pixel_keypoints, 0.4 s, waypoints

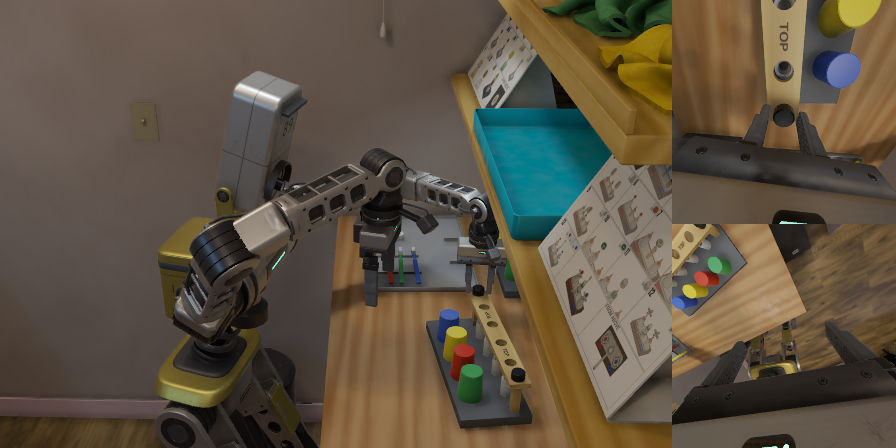R 77 99 1346, 1 89 46, -29 44 -85, 110. L 336 149 1827, 0 89 45, -99 -5 12, 37. Base. Camera 1932, -1 -89 -46

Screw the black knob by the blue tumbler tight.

L645526500631591501650594499 B500500500
